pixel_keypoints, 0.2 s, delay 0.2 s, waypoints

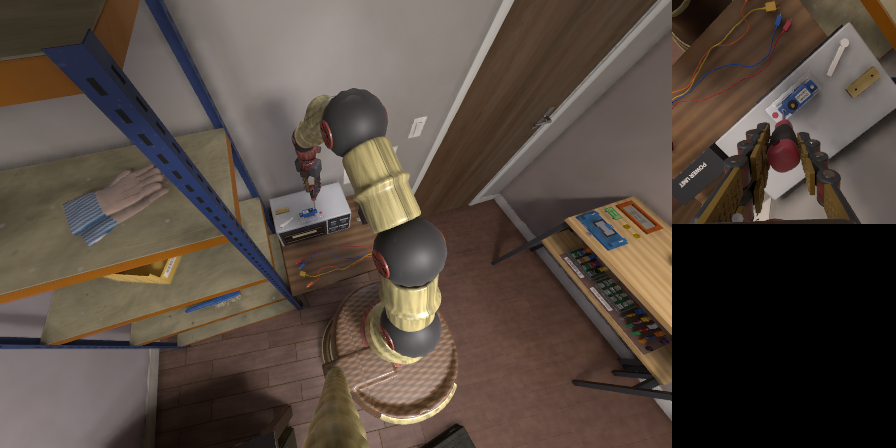R -105 -151 996, 0 48 88, -93 -32 18, 30. Base. Camera 1003, 0 -48 -88

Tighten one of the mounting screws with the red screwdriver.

R473421500478453497473444503 B500500500
